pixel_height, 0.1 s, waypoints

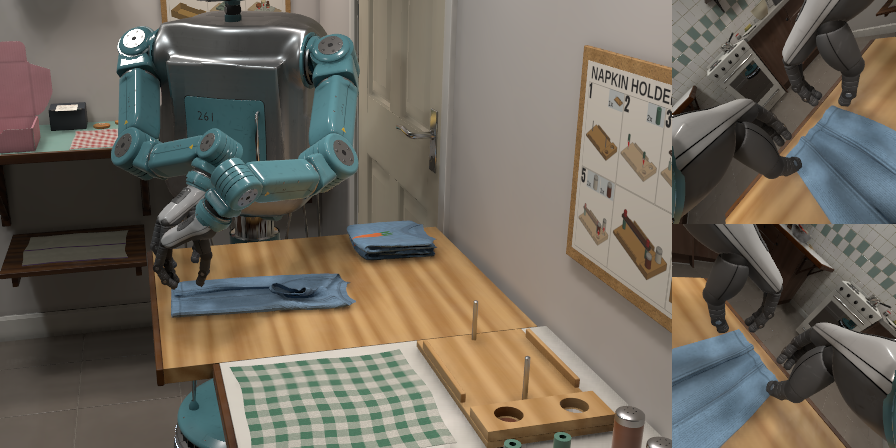R -297 615 1554, 7 99 -12, -86 -1 -51, 31, tips 15 24 124, 21 70 125, 4 70 125. L -274 617 1458, 0 99 10, 100 0 -6, 31, tips 15 -24 124, 21 -70 126, 4 -69 126. Base. Camera 684, 0 33 94, 100 1 0

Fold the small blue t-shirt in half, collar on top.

R183259068500503499499t500500500i500500500m500500500 L184278067500503500499t500500500i500500500m500500500 B500500500
